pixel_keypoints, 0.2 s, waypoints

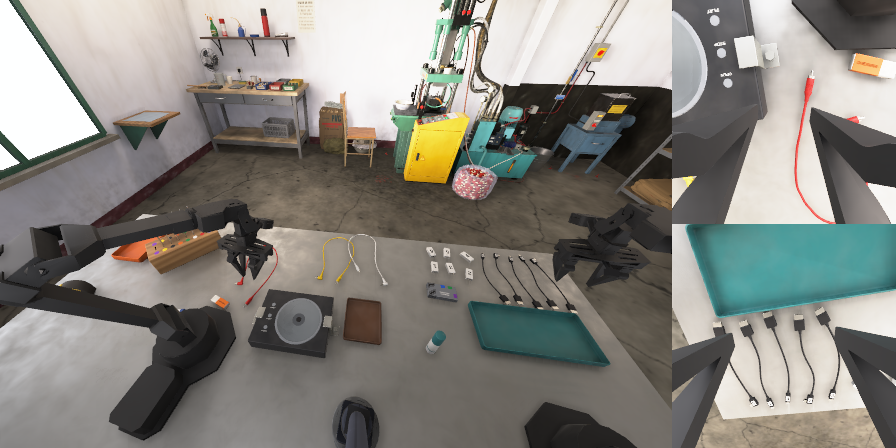R 599 138 565, 4 77 64, -97 -13 21, 66. L -246 141 639, -4 87 48, -94 -19 27, 34. Camera 676, 0 -75 -66

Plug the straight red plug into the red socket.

R770530500755585500715575500 L407537544405584535419592535
